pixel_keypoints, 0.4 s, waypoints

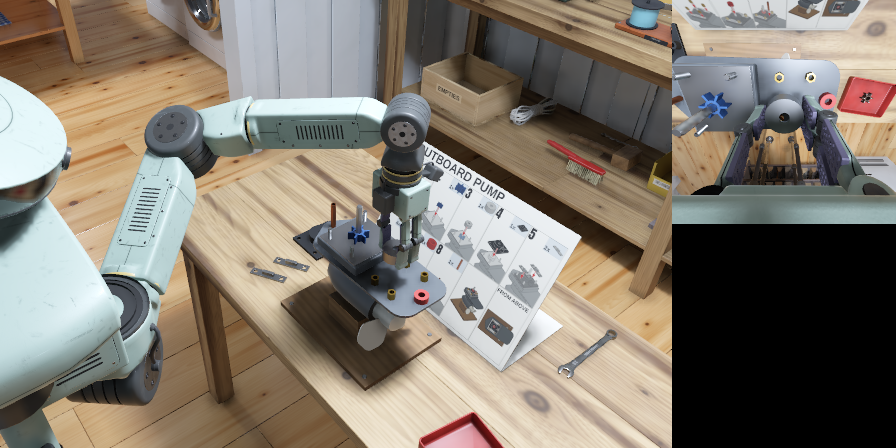R 103 40 1123, 0 78 63, 61 50 -61, 45. Base. Camera 1008, 0 -78 -63

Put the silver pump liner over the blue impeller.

R531362508519440504539462510 B500500500
